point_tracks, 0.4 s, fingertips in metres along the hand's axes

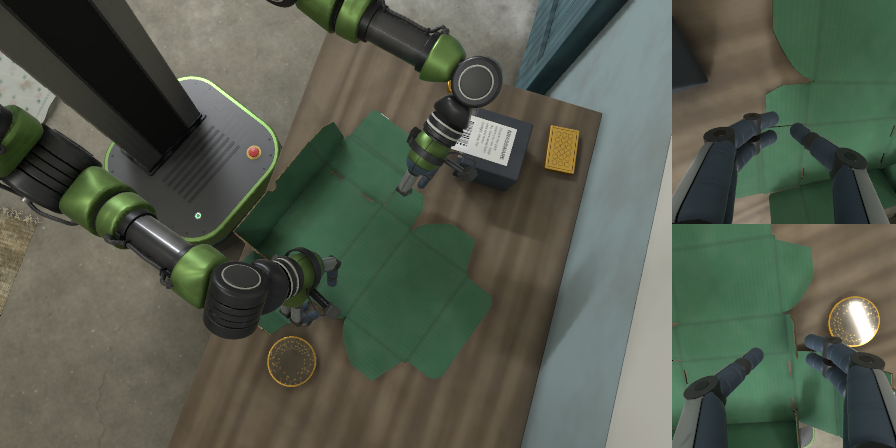R -28 121 820, 25 36 90, -62 77 -14, 46, tips 0 -32 146, 12 31 147, -12 32 147. L 144 -75 897, -10 41 91, -65 66 -37, 13, tips 0 15 145, 12 -14 147, -12 -15 147. Base. Camera 929, -1 -21 -98
0: (296.2, 276.1, 0.712)
1: (330.6, 279.3, 0.825)
2: (306.4, 309.9, 0.815)
3 thumb: (0.000, -0.032, 0.146)
4 index: (0.012, 0.031, 0.147)
5 middle: (-0.012, 0.032, 0.147)
10: (430.1, 146.9, 0.788)
11: (407.1, 188.3, 0.891)
12: (417.6, 177.1, 0.903)
13 thumb: (0.000, 0.015, 0.145)
14 index: (0.012, -0.014, 0.147)
15 middle: (-0.012, -0.015, 0.147)
base: (0.000, 0.000, 0.000)

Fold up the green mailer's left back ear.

0: (288.8, 213.1, 0.742)
1: (340.5, 225.2, 0.847)
2: (295.9, 276.7, 0.823)
3 thumb: (0.000, -0.059, 0.146)
4 index: (0.012, 0.058, 0.147)
5 middle: (-0.012, 0.057, 0.147)
10: (434.7, 146.4, 0.802)
11: (410.5, 186.8, 0.905)
12: (420.8, 176.3, 0.917)
13 thumb: (0.000, 0.015, 0.146)
15 middle: (-0.012, -0.014, 0.147)
